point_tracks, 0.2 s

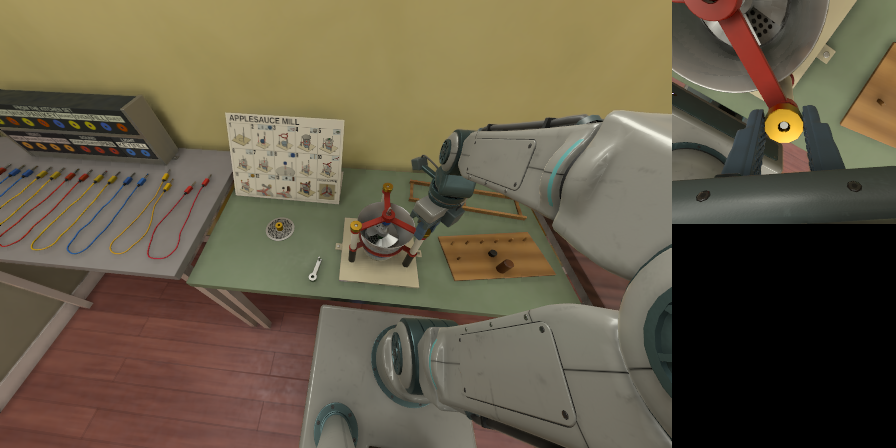R 217 17 546, 0 59 81, 84 -44 32, 29. Base. Camera 651, 0 -59 -81
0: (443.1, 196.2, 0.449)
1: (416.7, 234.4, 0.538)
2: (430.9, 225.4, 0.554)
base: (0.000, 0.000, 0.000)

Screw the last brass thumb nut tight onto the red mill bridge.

0: (443.1, 196.2, 0.449)
1: (417.0, 230.5, 0.545)
2: (430.7, 229.2, 0.547)
